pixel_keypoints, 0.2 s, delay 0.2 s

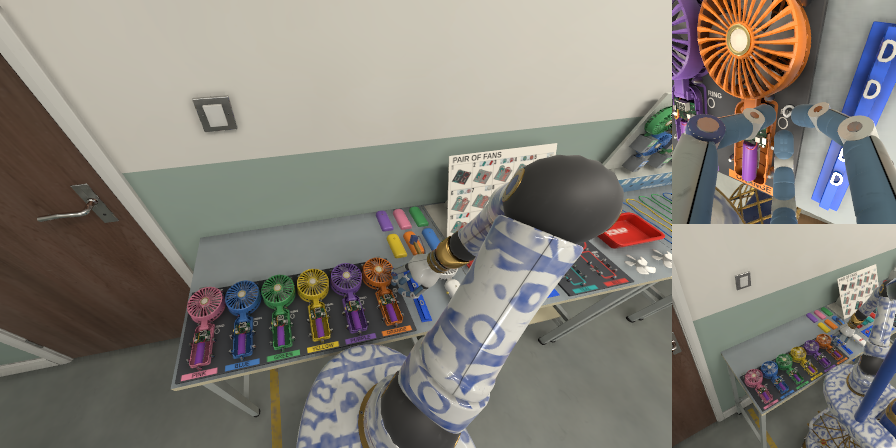R 192 181 770, -43 53 73, 87 45 18, 17, tips 0 -17 146, 14 8 147, -14 8 147. Base. Camera 730, 0 -69 -73

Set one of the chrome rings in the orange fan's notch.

R612566452576594445589599454t500500501i499500500m500500500 B500500500
